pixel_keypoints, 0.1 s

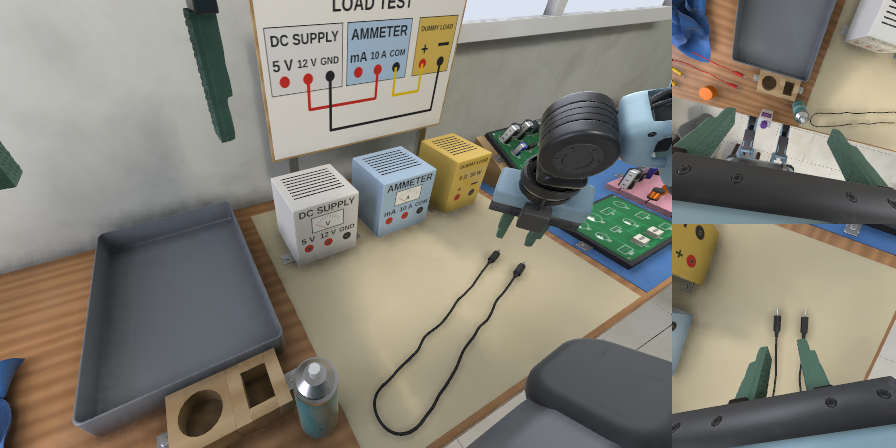R 300 17 506, 17 54 82, 87 30 -38, 32. L -132 -52 187, 0 77 64, 87 -32 38, 110. Base. Head -30 40. Camera 1240, 0 -77 -64

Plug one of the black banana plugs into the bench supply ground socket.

R685461596654510581684529573 L142065500 B500500500
